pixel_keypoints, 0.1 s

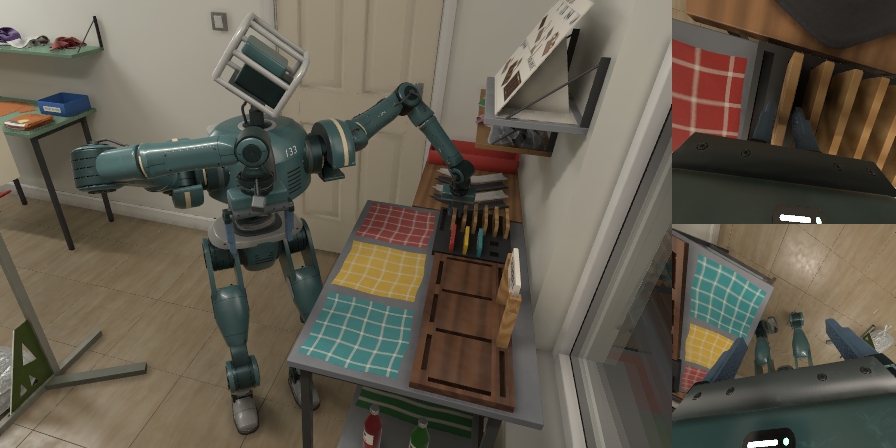R -156 34 948, -2 85 52, -91 20 -36, 110. L 430 -41 1640, 8 63 77, 96 15 -23, 24. Base. Camera 1629, 2 -85 -52

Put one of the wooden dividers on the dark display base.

R421447500 L621450506623485506611483506 B500500500
